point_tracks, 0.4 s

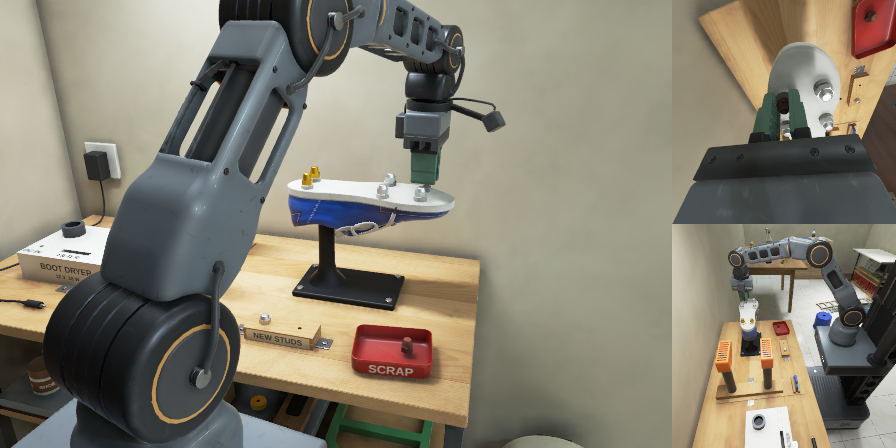R 142 -80 824, 0 92 38, -36 36 -86, 15. Base. Camera 1203, -1 -92 -39
0: (428.8, 96.5, 0.778)
1: (426.2, 170.2, 0.839)
2: (421.6, 176.1, 0.809)
base: (0.000, 0.000, 0.000)

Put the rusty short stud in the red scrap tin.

0: (425.0, 69.2, 0.732)
1: (423.0, 150.4, 0.785)
2: (416.9, 153.2, 0.770)
